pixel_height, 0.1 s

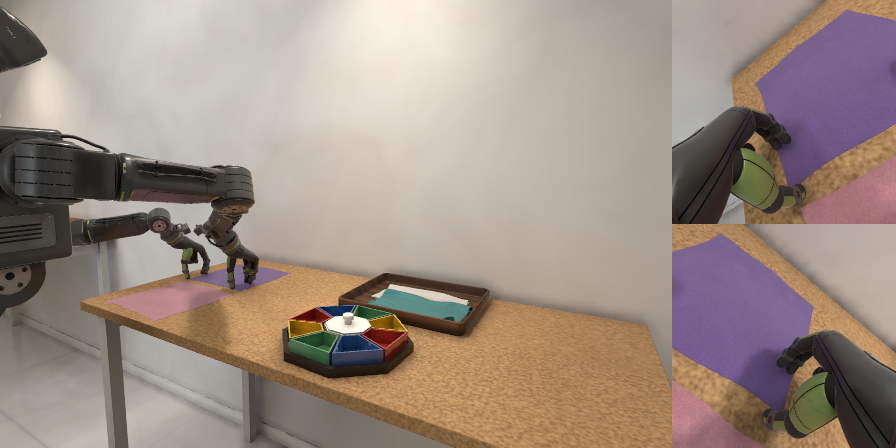R -298 365 1219, -3 100 3, 51 -1 86, 52, tips 15 13 124, 24 80 126, 6 80 126, -10 40 66, -21 39 60. L -477 366 1329, 6 100 -1, -53 2 -84, 52, tips 15 -14 125, 23 -80 125, 6 -81 126, -10 -40 66, -21 -39 60. Base. Camera 386, 0 14 99, 100 -1 0

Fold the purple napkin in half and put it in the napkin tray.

R240281021500500500499t500500500i500499500m500500500r500500500l500500500 L195272019500500500499t500500500i500500500m500500500r500500500l500500500 B500500500
